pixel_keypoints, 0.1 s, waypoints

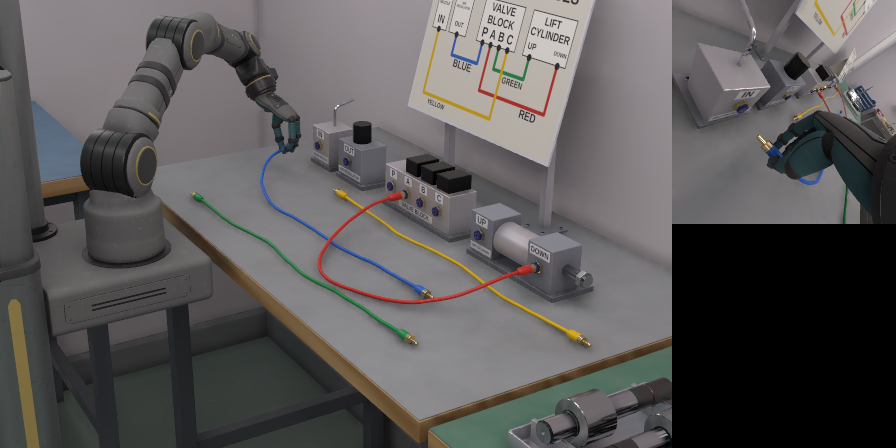R -104 -159 2214, 1 92 38, 75 25 -61, 6, tips 14 28 104, 20 49 105, 2 45 105. Base. Camera 1617, -1 -92 -38

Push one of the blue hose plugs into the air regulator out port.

R448300500446382499453385501t502524489i498488495m502488493 B500501500
